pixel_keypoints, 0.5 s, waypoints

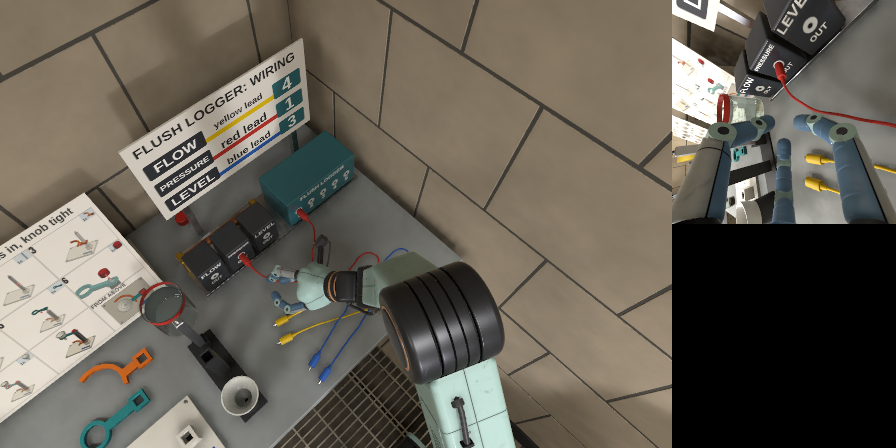R -125 130 957, -79 6 61, 51 63 59, 26, tips 0 -21 146, 18 11 147, -18 11 147. Base. Camera 995, -1 -48 -88

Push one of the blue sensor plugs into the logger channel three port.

R509587511456615482470620492t500500500i500500500m500500500 B500500500
